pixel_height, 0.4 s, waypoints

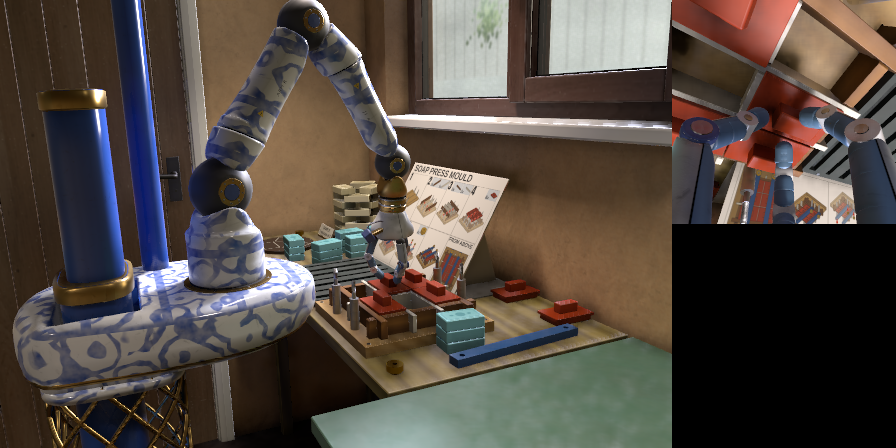R 107 387 1232, -2 99 12, -36 -12 93, 33, tips 0 -24 146, 21 13 147, -21 12 147. Base. Camera 468, -1 21 98, 100 4 0

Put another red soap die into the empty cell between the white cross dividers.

R451244140505501494510t500495501i505502500m495503500 B500500500
